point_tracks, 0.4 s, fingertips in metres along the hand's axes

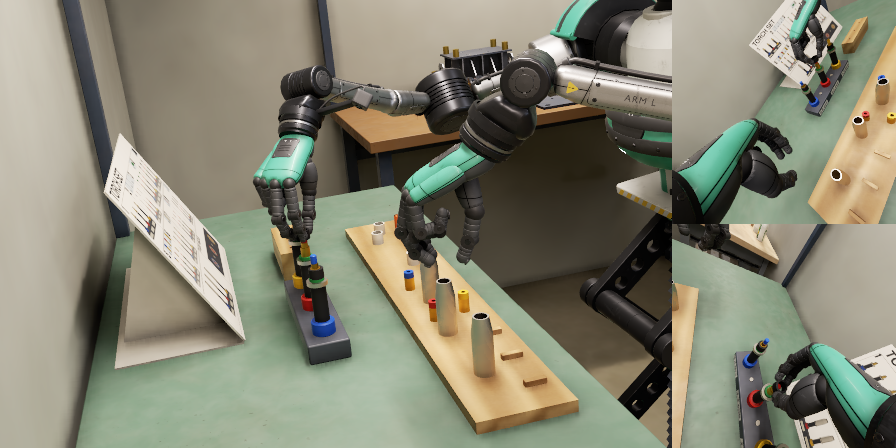R -50 7 1175, 15 95 28, -46 32 -83, 14, tips 15 31 124, 23 60 126, 6 60 125, -10 43 56, -22 42 51. L 125 32 913, 13 94 32, 94 -1 -34, 23, tips 15 -27 124, 24 -66 126, 7 -65 126, -10 -40 66, -21 -39 59. Base. Camera 519, -12 -94 -32
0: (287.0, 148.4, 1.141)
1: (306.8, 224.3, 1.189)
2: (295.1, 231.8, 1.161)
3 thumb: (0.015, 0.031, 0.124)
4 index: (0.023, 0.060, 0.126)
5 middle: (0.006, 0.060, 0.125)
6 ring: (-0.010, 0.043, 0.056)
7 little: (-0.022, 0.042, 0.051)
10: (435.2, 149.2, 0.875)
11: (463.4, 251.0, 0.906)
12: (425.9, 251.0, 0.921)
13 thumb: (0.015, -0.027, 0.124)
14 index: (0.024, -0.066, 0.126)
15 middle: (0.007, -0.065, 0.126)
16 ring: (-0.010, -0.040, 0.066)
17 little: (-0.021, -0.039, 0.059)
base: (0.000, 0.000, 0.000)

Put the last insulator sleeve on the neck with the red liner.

0: (288.5, 156.6, 1.145)
1: (305.9, 233.6, 1.186)
2: (298.9, 238.1, 1.170)
3 thumb: (0.016, 0.040, 0.122)
4 index: (0.023, 0.056, 0.124)
5 middle: (0.006, 0.057, 0.124)
7 little: (-0.021, 0.041, 0.051)
10: (435.4, 149.1, 0.875)
11: (463.5, 251.0, 0.906)
12: (426.1, 251.0, 0.920)
17 little: (-0.021, -0.040, 0.058)
